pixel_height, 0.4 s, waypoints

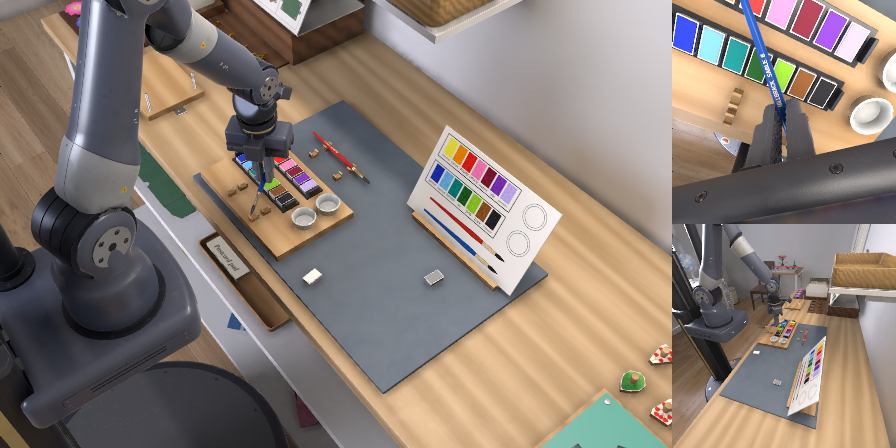R -145 974 946, 0 100 1, 98 0 -21, 8. Base. Camera 1056, -1 76 65, 100 1 0

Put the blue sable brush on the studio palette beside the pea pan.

R244188072500424500497 B500500500
